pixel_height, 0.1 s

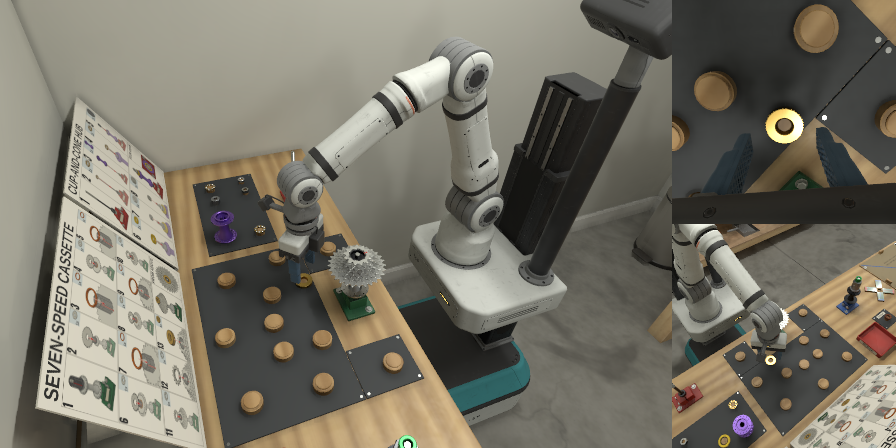R -54 708 665, 0 100 0, 42 0 91, 56. Camera 762, 2 66 75, 100 -3 0

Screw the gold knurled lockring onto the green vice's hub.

R303269046500500500500
